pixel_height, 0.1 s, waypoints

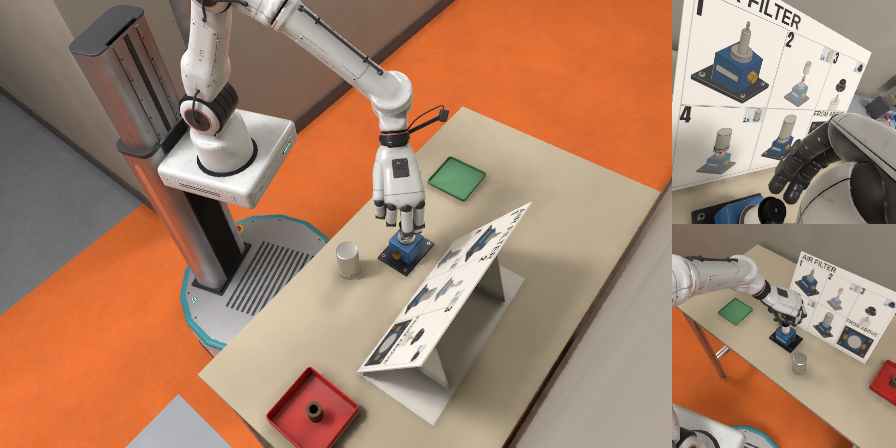R 77 967 729, -3 100 0, 9 1 -100, 29, tips 21 41 177, 34 92 178, 9 92 178, -14 57 94, -30 55 84. Base. Camera 1103, -7 80 60, 100 9 0

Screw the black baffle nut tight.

R406219136501448498499t499500500m500500500r500501499l500500500 B500499500
